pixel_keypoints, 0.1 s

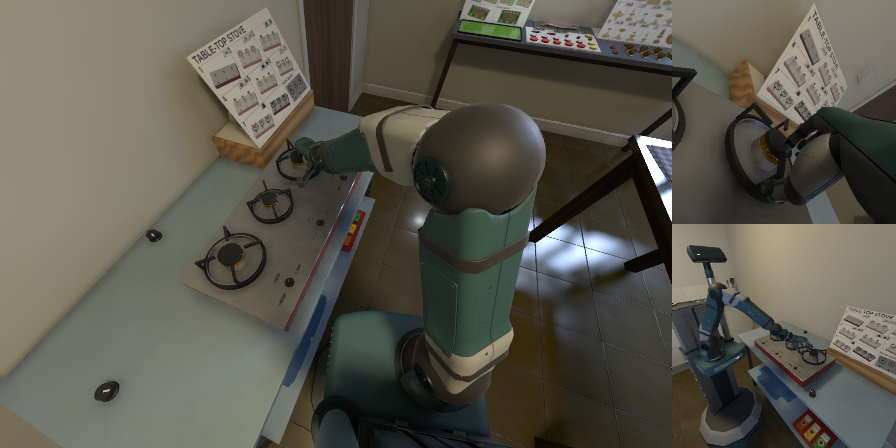R -91 -188 750, -7 23 97, -52 -84 16, 26, tips 14 18 124, 15 75 125, 6 44 63. Base. Camera 658, 0 -54 -84

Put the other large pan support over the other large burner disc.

R469375499471416497467403495t503515497i501486497m500501500 B500500500
